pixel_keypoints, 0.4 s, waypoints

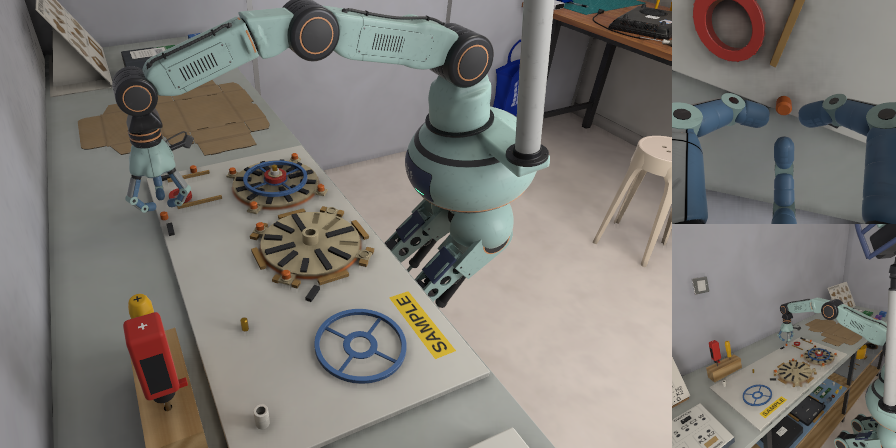R -367 -41 1107, 0 80 59, 33 56 -76, 28, tips 0 -22 132, 19 11 132, -19 11 132. Base. Camera 678, 0 -80 -60

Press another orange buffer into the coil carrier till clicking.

R318415518328477518330498515t500500500i500500500m500499500 B500500500
